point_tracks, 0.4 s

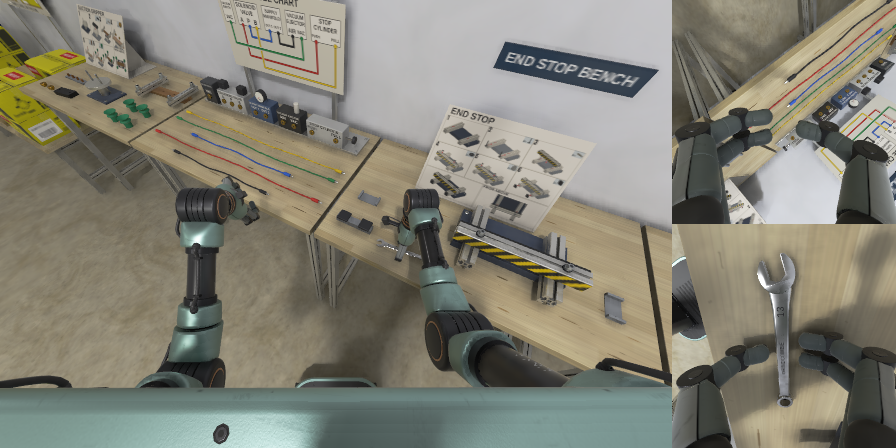R 210 83 824, 0 58 81, 40 -74 53, 29, tips 0 -23 130, 12 22 131, -12 22 131. L -251 -68 706, -2 -15 99, -50 -85 -14, 23, tips 0 21 130, 12 -19 131, -12 -19 130. Base. Head 0 54. Camera 1572, 0 -58 -81
0: (408.6, 227.7, 0.726)
1: (397.7, 254.8, 0.811)
2: (401.8, 242.9, 0.837)
3: (0.000, -0.023, 0.130)
4: (0.012, 0.022, 0.131)
5: (-0.012, 0.022, 0.131)
10: (227.4, 201.4, 0.587)
11: (240.3, 191.9, 0.703)
12: (248.7, 205.2, 0.709)
13: (0.000, 0.021, 0.130)
14: (0.012, -0.019, 0.131)
15: (-0.012, -0.019, 0.130)
base: (0.000, 0.000, 0.000)
head: (-0.001, 0.948)

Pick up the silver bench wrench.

0: (407.7, 229.0, 0.732)
1: (396.9, 255.9, 0.816)
2: (401.0, 243.8, 0.843)
3: (0.000, -0.024, 0.130)
4: (0.012, 0.022, 0.130)
10: (227.4, 201.4, 0.587)
11: (240.3, 191.9, 0.703)
12: (248.8, 205.2, 0.708)
head: (-0.003, 0.947)
